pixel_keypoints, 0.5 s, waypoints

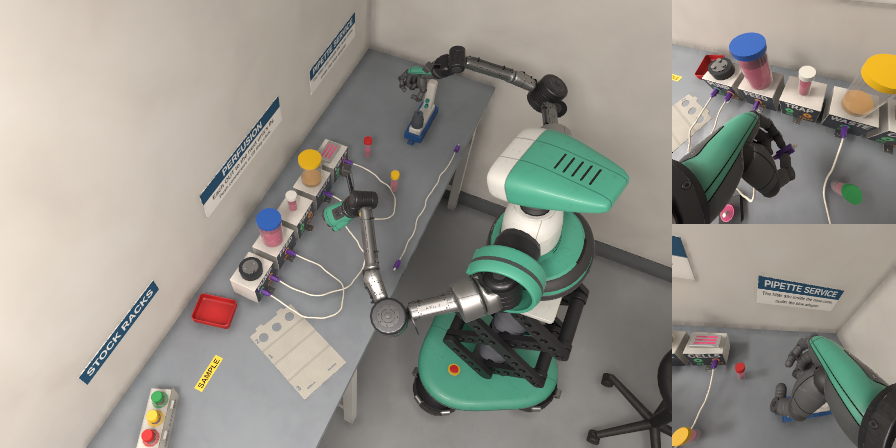R 239 -423 1869, -27 71 65, -60 -65 46, 16, tips 17 25 106, 17 69 107, 6 43 74, -10 40 66, -22 39 60. L 13 -32 1757, 20 6 98, 92 -35 -17, 3, tips 18 -34 106, 18 -58 108, 6 -45 63, -10 -43 56, -22 -41 51. Base. Camera 1594, -3 -55 -83

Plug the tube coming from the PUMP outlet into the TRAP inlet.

R584260500t500500500i500500500m500500500r500500500l500500500 L482498504489499506487503504t500495498i501505497m500500500r500500500l501501501 B500500500
